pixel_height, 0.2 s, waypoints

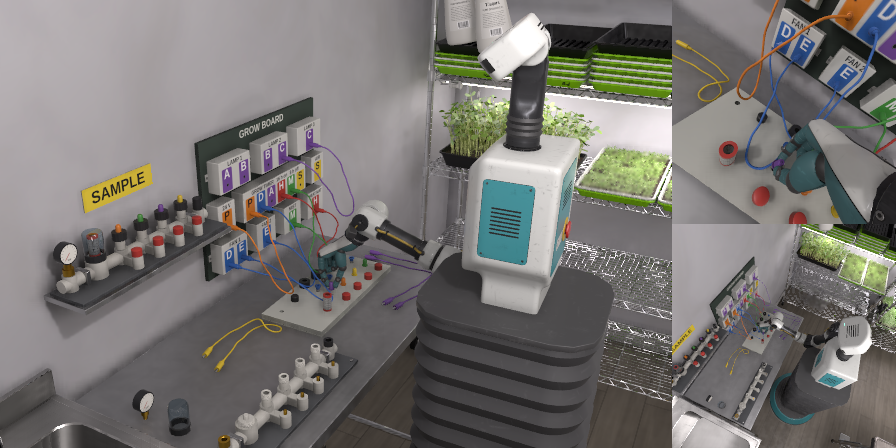R -11 922 1702, -2 98 -19, -92 5 38, 0, tips 15 36 124, 16 58 125, 7 45 63, -10 42 56, -22 42 51. Base. Camera 975, 0 40 92, 100 0 0

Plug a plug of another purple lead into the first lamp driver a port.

R330282053507500495499t501509497i502492498m500500500r499501499l500499500 B500500500
